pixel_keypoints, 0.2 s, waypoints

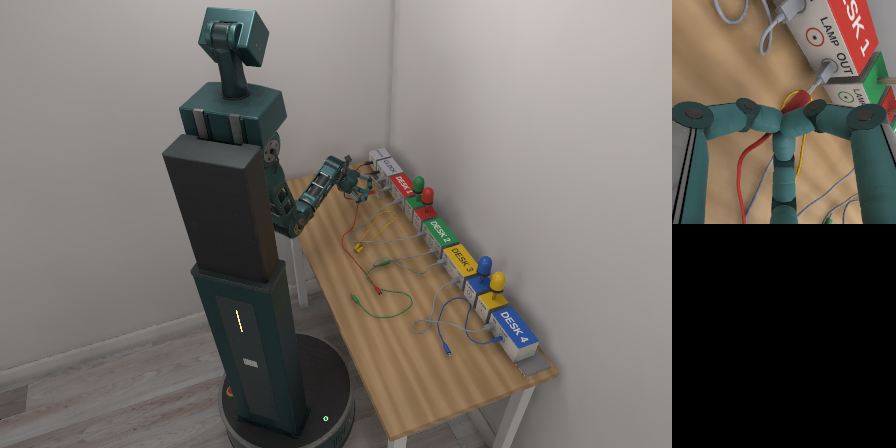R 119 -116 1927, 71 40 58, 54 22 -81, 0, tips 0 -10 138, 5 3 135, -9 5 138. Base. Camera 1287, -4 -74 -67

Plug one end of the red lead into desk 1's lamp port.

R519442517535460524542463517t500524478i476486472m528484467 B500500500
